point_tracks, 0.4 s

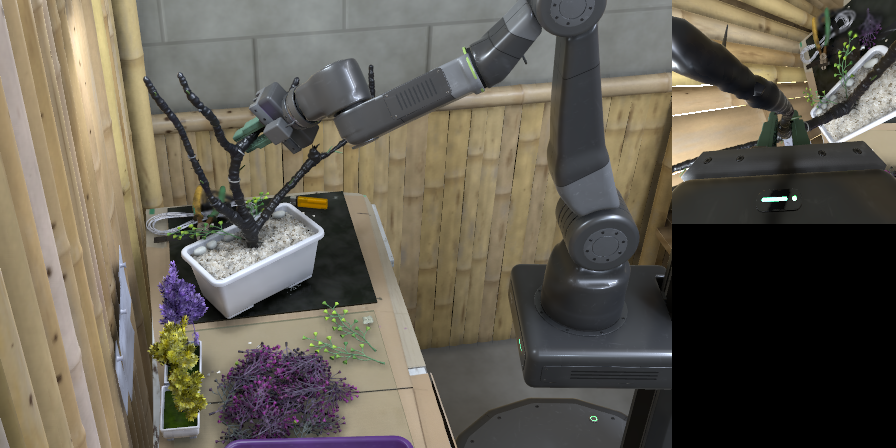R -153 -143 1616, -72 32 61, 64 64 42, 17. Base. Camera 1906, 0 -81 -59
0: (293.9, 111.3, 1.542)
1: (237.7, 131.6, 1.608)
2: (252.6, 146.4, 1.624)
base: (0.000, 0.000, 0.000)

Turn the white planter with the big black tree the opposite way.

0: (297.2, 102.8, 1.547)
1: (240.2, 131.5, 1.602)
2: (248.4, 139.1, 1.613)
